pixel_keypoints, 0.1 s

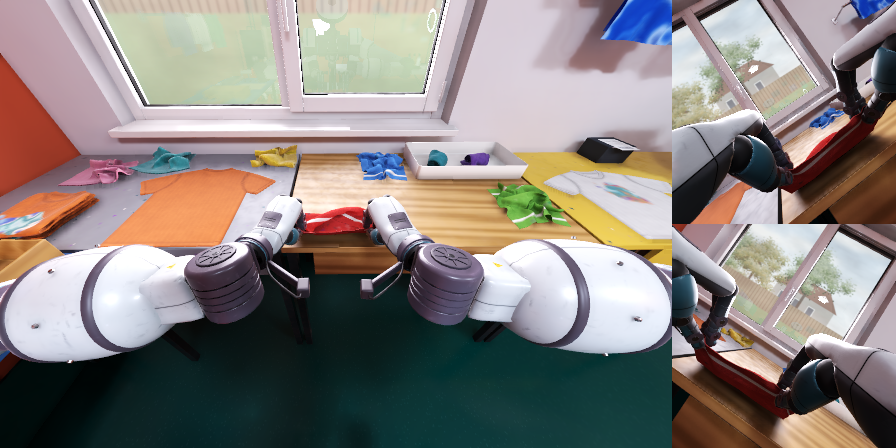R 85 9 541, -11 18 98, -13 -98 16, 0, tips 22 48 155, 30 67 156, 6 62 155. L -91 8 541, 9 19 98, -14 98 -17, 0, tips 21 -47 155, 30 -62 155, 5 -61 155. Base. Head 0 42. Camera 1221, 0 -74 -67

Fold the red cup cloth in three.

R552483488535507490533495490t501515495i499490496m500496498 L445482488461507490462495490t501486496i500507497m501503498 B500500500
